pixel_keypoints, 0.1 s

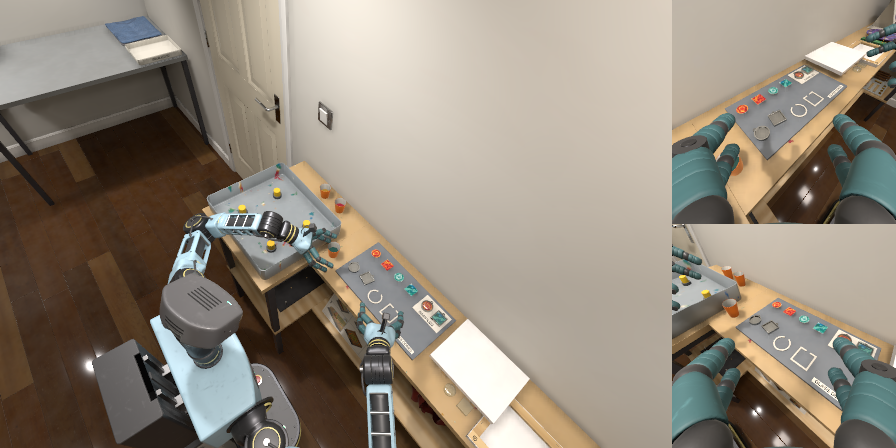R 133 276 1034, 14 -34 93, 98 21 -7, 100, tips 19 -58 131, 19 58 131, -19 58 131, -19 -58 131. L -25 95 1157, 81 42 40, -10 79 -61, 100, tips 19 58 131, 19 -58 131, -19 -58 131, -19 58 131. Base. Camera 1174, 8 -60 -79

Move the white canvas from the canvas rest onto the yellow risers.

R542674500525628500561640501t500501500i500500500m500500500r500500500 L461519501490563500494519500t500500500i500500500m500500500r500500500 B529457498
